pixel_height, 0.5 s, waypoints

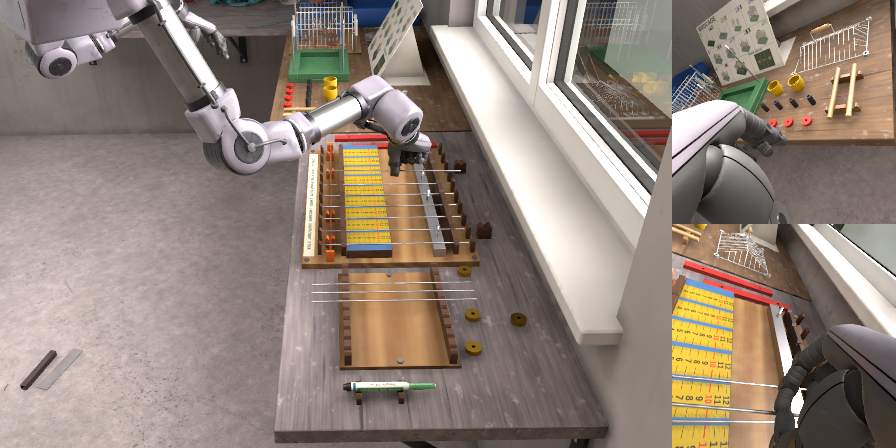R 128 652 1244, -10 99 12, 46 -6 88, 0, tips 16 39 108, 21 50 110, 5 44 66, -12 42 59, -27 39 54. L -371 553 1750, 0 100 0, -76 0 -65, 96, tips 15 12 123, 26 -105 124, 5 -106 125, -16 -106 122, -40 -102 103. Base. Camera 743, -1 53 85, 100 1 0

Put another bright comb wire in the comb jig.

R390158066488501496500t501504498i500496498m500500500r500500500l500499500 L205058190500500500500t500500500i500500500m500500500 B500500500
